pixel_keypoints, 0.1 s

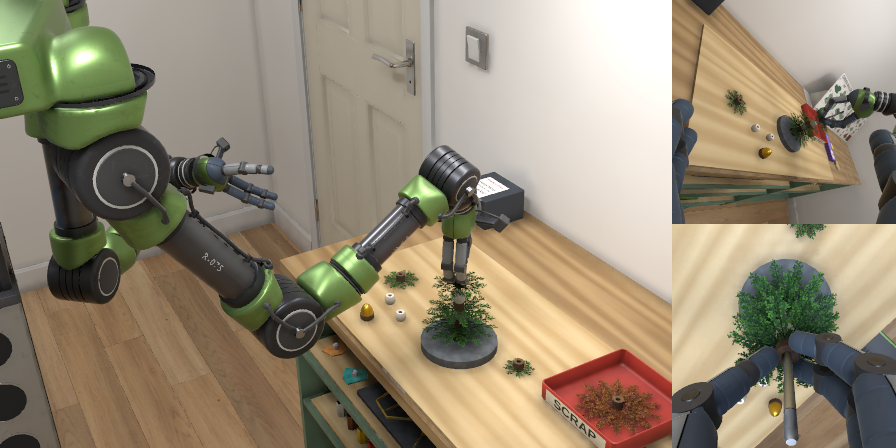R 217 87 1582, 6 88 48, -35 46 -81, 7, tips 0 -13 145, 12 12 146, -12 11 147. L -137 -77 1805, 98 21 -6, 3 -38 -92, 126, tips 0 75 145, 12 -74 147, -12 -74 147. Base. Camera 1005, -6 -88 -48

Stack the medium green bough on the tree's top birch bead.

R621493504622577503620587506 L374423500 B500500500
